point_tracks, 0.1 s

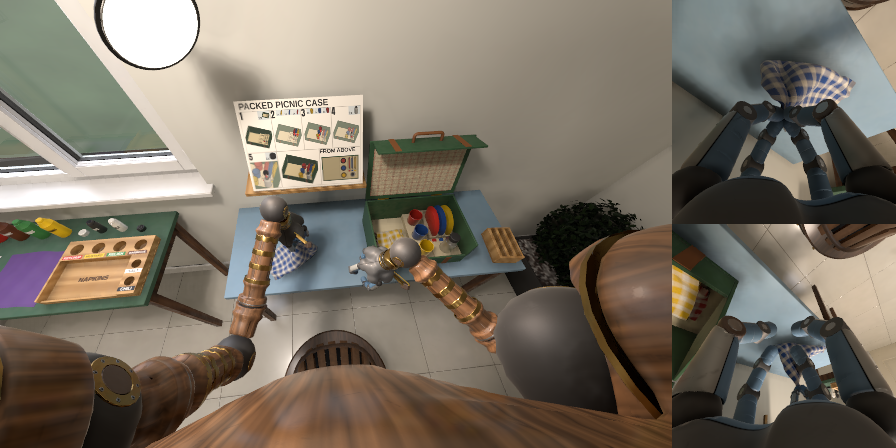R 104 180 855, -30 36 88, -95 -3 -31, 36, tips 0 -28 179, 28 0 179, 0 28 179, -27 0 179. L -170 62 930, 5 38 93, 8 92 -38, 3, tips 0 11 175, 11 -1 175, 2 -11 174, -9 2 173. Base. Camera 1006, 0 -54 -84
0: (376.7, 263.7, 0.749)
1: (368.8, 269.8, 0.863)
2: (355.4, 270.3, 0.846)
3: (0.000, -0.028, 0.179)
4: (0.028, 0.000, 0.179)
5: (0.000, 0.028, 0.179)
6: (-0.027, 0.000, 0.179)
10: (286.8, 227.6, 0.819)
11: (294.0, 240.5, 0.925)
12: (293.9, 235.3, 0.934)
13: (0.000, 0.011, 0.175)
14: (0.011, -0.001, 0.175)
15: (0.002, -0.011, 0.174)
16: (-0.009, 0.002, 0.173)
base: (0.000, 0.000, 0.000)

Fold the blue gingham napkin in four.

0: (376.6, 263.7, 0.749)
1: (368.8, 269.8, 0.863)
2: (355.4, 270.3, 0.846)
6: (-0.028, 0.000, 0.179)
10: (283.6, 226.5, 0.793)
11: (291.9, 238.1, 0.903)
12: (291.8, 233.4, 0.909)
13: (0.000, -0.010, 0.158)
14: (-0.023, 0.000, 0.147)
15: (0.000, 0.021, 0.148)
16: (0.022, 0.000, 0.148)
